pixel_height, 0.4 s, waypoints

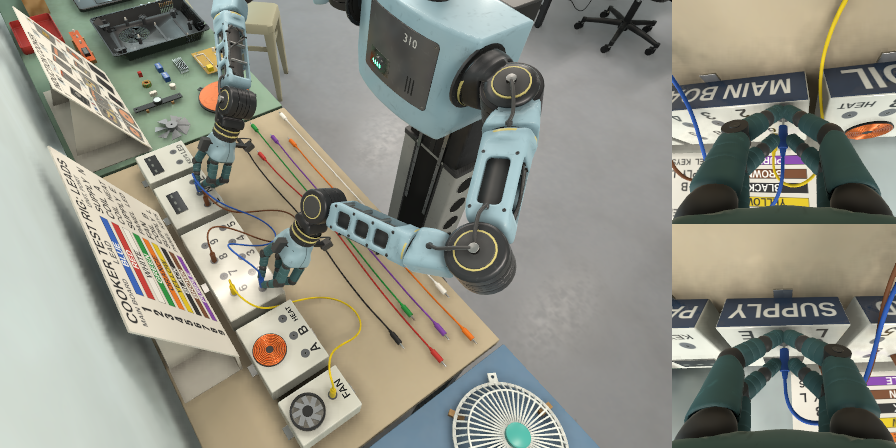R -288 836 750, -42 85 -33, 58 -3 -82, 0, tips 19 -6 130, 19 6 130, -19 12 131, -19 -10 131. L -103 836 481, -48 84 -23, 44 0 -90, 0, tips 18 5 132, 19 -6 133, -19 -12 131, -19 10 132. Base. Camera 912, 3 80 60, 100 -4 0

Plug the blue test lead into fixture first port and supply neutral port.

R205182072508500489500t500503498i500494497m500491496r500509496 L271279071507500485500t500491496i500513494m500510496r500490496 B500500500
